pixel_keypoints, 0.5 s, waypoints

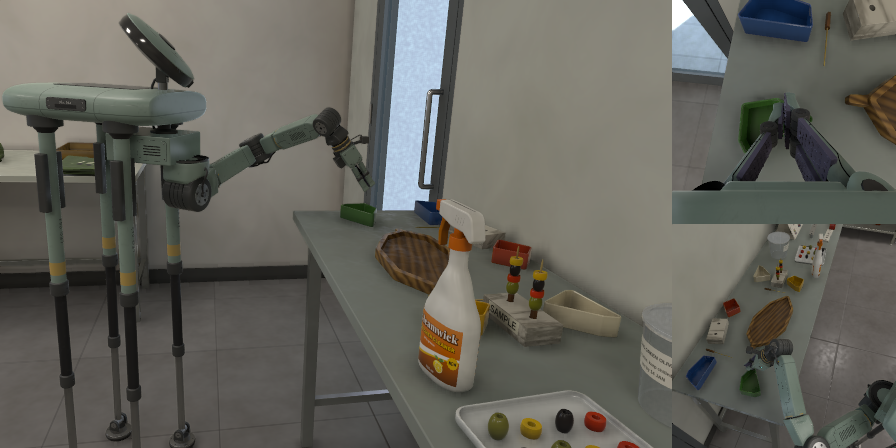R 101 -132 1779, 52 75 41, 32 27 -91, 0. Base. Camera 1416, 5 -96 -27

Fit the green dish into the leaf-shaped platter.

R511395500526437507533441493
